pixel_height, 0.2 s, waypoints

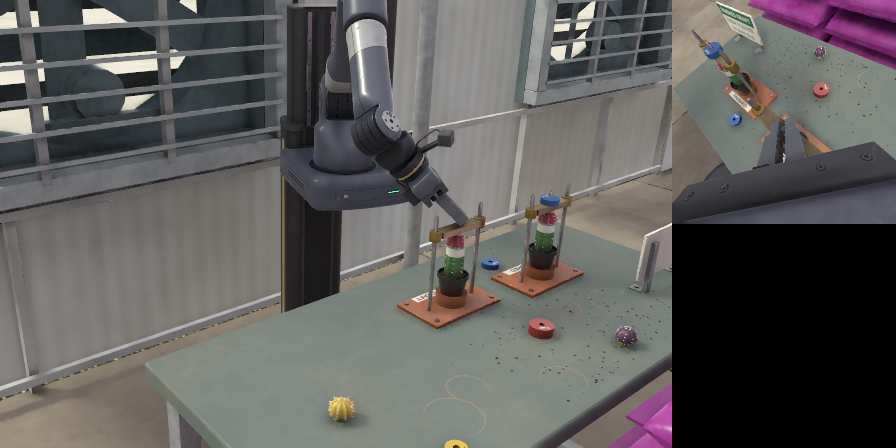R 236 462 1196, 71 70 4, 7 -1 -100, 7. Camera 646, 1 38 93, 100 -3 0

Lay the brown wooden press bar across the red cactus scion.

R458216183500500500515
